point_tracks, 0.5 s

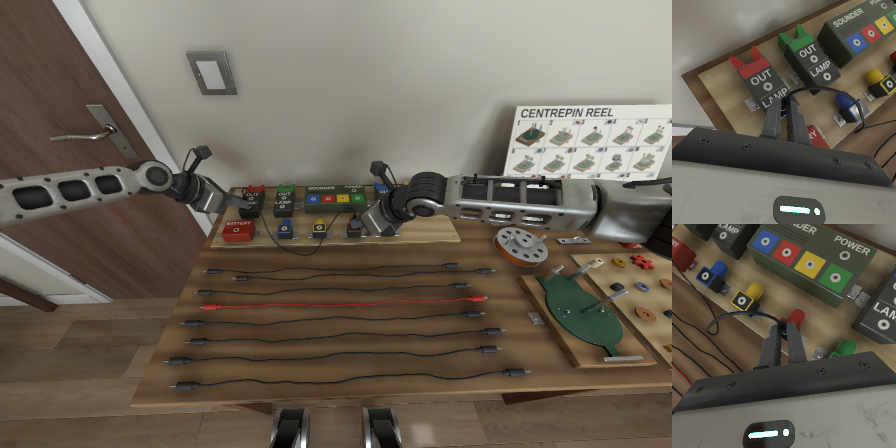R 54 -7 556, -47 20 86, 68 -54 50, 10. L -252 -58 602, 47 14 87, 72 50 -47, 10. Base. Head 0 47. Camera 466, 0 -68 -73
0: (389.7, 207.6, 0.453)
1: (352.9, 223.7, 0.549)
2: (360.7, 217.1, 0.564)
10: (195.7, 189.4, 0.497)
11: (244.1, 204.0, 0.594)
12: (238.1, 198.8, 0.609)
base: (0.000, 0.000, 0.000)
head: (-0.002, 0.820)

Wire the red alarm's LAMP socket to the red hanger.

0: (386.5, 213.1, 0.469)
1: (353.9, 228.7, 0.567)
2: (358.9, 224.5, 0.577)
10: (201.1, 194.8, 0.513)
11: (245.3, 209.3, 0.613)
12: (241.4, 205.9, 0.623)
